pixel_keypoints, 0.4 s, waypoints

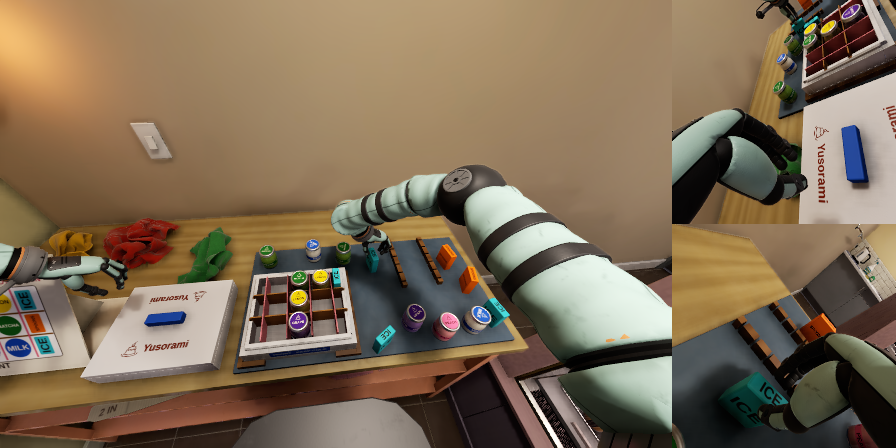R 120 86 712, 0 73 69, 97 -16 18, 30, tips 13 20 104, 18 61 105, 3 64 105. L -495 140 492, -1 73 69, -75 45 -48, 15, tips 13 -25 104, 18 -53 106, 3 -54 105. Base. Camera 647, 1 -72 -69

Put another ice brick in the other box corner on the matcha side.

R541503516527546513545541515t500496500i500502501m500499500 L231541500267600503283587497t500501500i500499500m499500500 B500500500
